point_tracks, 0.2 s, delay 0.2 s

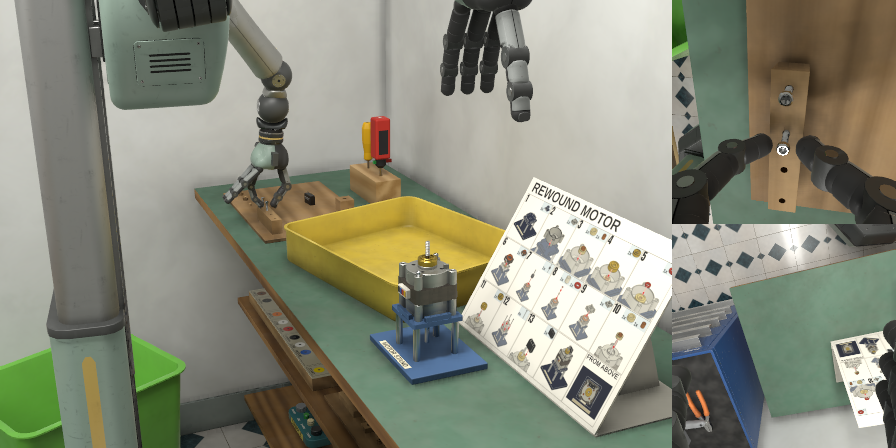R 162 -138 939, 3 95 32, -21 -31 93, 126, tips 0 -75 145, 23 74 147, 0 74 147, -23 74 147. L -168 -56 2212, -8 96 28, 94 -2 33, 15, tips 0 18 145, 23 -97 134, 0 -16 147, -23 -102 129. Base. Camera 1528, -3 -95 -32
0: (494.8, -29.2, 0.900)
1: (519.1, 103.8, 0.871)
2: (466.8, 78.8, 1.006)
3: (0.000, -0.075, 0.145)
4: (0.023, 0.074, 0.147)
5: (0.000, 0.074, 0.147)
6: (-0.023, 0.074, 0.147)
10: (269.1, 152.2, 2.178)
11: (273.2, 200.1, 2.218)
12: (259.1, 200.2, 2.206)
13: (0.000, 0.018, 0.145)
14: (0.023, -0.097, 0.134)
15: (0.000, -0.016, 0.147)
16: (-0.023, -0.102, 0.129)
base: (0.000, 0.000, 0.000)

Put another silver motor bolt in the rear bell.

0: (494.2, -29.4, 0.899)
1: (518.6, 103.6, 0.871)
2: (466.4, 78.7, 1.006)
10: (269.1, 154.4, 2.179)
11: (273.3, 202.1, 2.219)
12: (259.4, 202.3, 2.208)
13: (0.000, 0.017, 0.145)
14: (0.023, -0.102, 0.130)
15: (0.000, -0.015, 0.146)
